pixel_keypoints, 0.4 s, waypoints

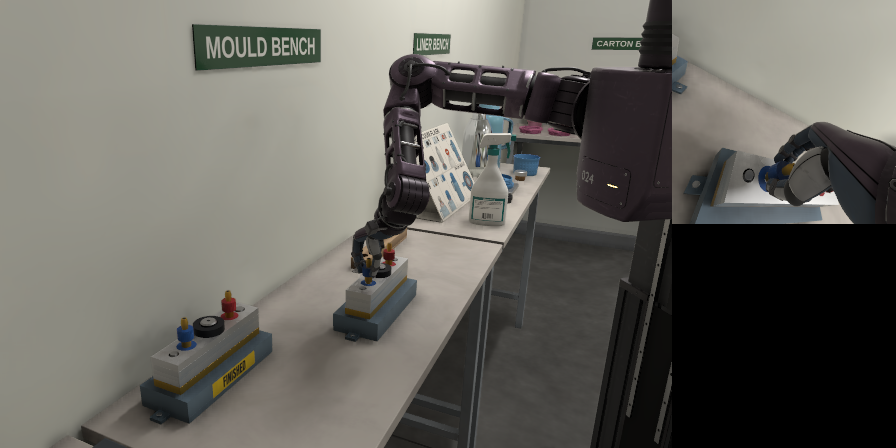R 64 91 1107, 2 94 34, -59 -27 77, 20, tips 14 23 104, 20 54 106, 5 57 106, -9 36 47, -18 35 42. Base. Camera 559, 0 -95 -32

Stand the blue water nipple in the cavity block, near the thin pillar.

R532481500543570503519562498t499494500i500508500m500505500r500498506l501498505 B500500500
